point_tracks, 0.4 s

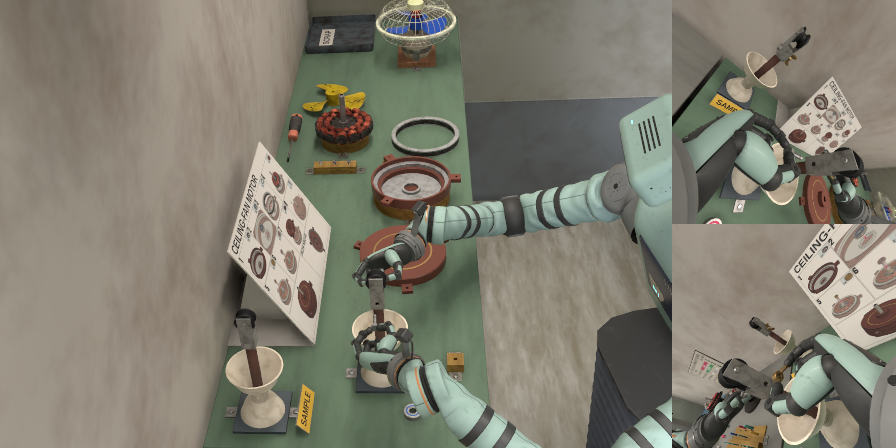R 76 110 1572, -10 56 -82, -94 22 26, 16, tips 14 20 90, 14 59 91, 5 38 52. L 68 180 1486, 4 -61 79, 82 -43 -38, 3, tips 15 -28 90, 17 -48 92, 5 -38 53. Base. Camera 1224, -8 -80 -60
0: (380.1, 245.0, 1.671)
1: (385.9, 280.6, 1.568)
2: (367.1, 284.5, 1.577)
3: (0.014, 0.020, 0.090)
4: (0.014, 0.059, 0.091)
5: (0.005, 0.038, 0.052)
10: (373.1, 378.3, 1.391)
11: (379.2, 323.9, 1.482)
12: (368.4, 328.9, 1.490)
13: (0.015, -0.028, 0.090)
14: (0.017, -0.048, 0.092)
15: (0.005, -0.038, 0.053)
base: (0.000, 0.000, 0.000)

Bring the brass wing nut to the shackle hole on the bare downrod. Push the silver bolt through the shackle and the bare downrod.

0: (380.3, 244.8, 1.671)
1: (382.2, 281.2, 1.569)
2: (371.1, 283.5, 1.575)
3: (0.014, 0.028, 0.088)
4: (0.015, 0.051, 0.089)
10: (375.0, 370.9, 1.406)
11: (379.0, 317.2, 1.497)
12: (369.5, 321.6, 1.504)
13: (0.017, -0.035, 0.087)
14: (0.017, -0.040, 0.087)
